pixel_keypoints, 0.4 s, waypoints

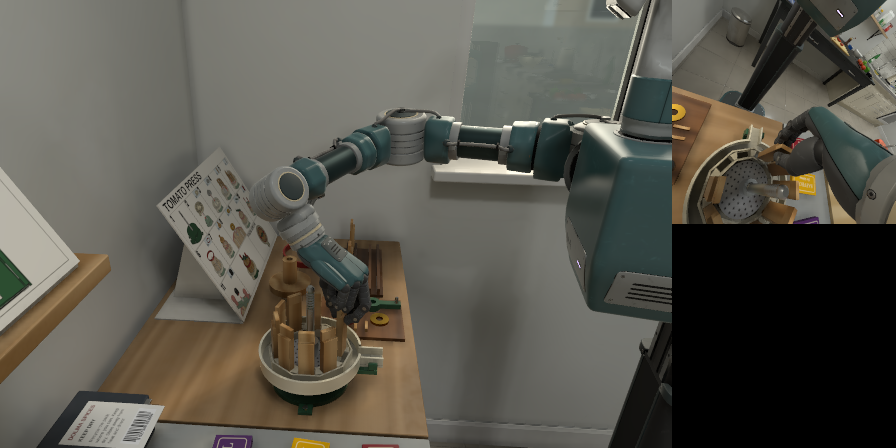R 12 145 771, -2 91 42, 93 17 -33, 7, tips 15 35 124, 23 57 126, 7 58 125, -10 42 56, -22 42 51. Base. Camera 609, 2 -91 -42

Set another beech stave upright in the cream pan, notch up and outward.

R509545506502638506513642508t502514495i499492497m499493497r500500500l500500500 B500500500
